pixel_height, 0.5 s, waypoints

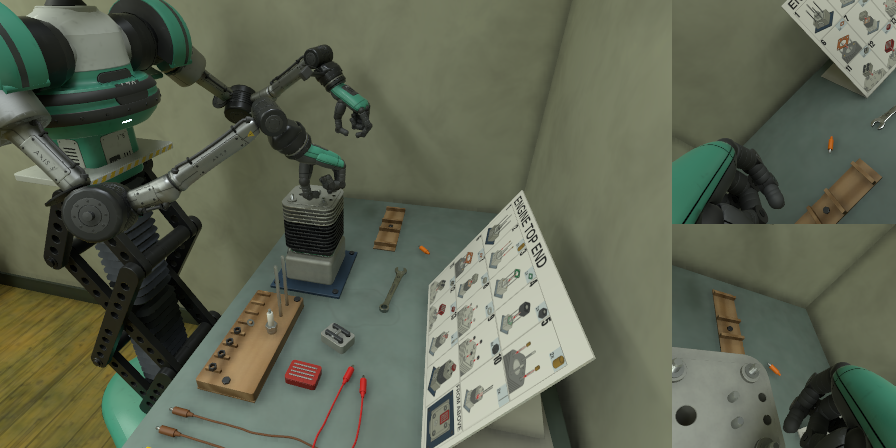R -29 357 743, 6 100 -1, 82 -4 57, 9, tips 18 30 106, 18 64 108, 7 44 74, -10 40 66, -22 39 60. L 40 310 1010, 0 100 0, -89 0 45, 10, tips 18 -29 106, 17 -64 108, 6 -43 74, -10 -40 66, -22 -39 59. Base. Camera 582, -1 49 87, 100 1 0

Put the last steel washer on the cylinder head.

R308197236500562503501t500500500i500500500m500500500r500501499l500500500 L351137273500500500501t500501500i500500500m500500500r500500500l500500500 B500500500
